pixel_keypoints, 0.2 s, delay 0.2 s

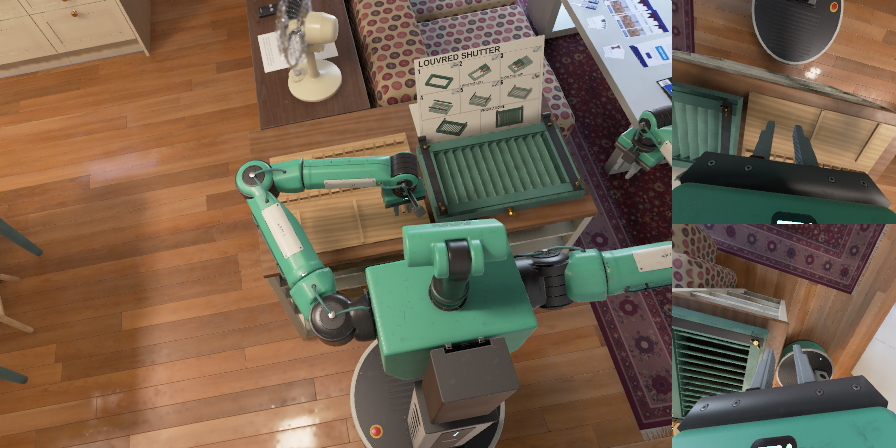R 815 -153 1464, 7 48 87, 57 70 -43, 27. L 190 -40 1477, 10 45 89, -97 24 -1, 27. Base. Camera 1504, -10 -46 -88

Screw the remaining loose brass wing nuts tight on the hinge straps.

R805379500780410500793426500 L560448494551483494568478494 B500500500
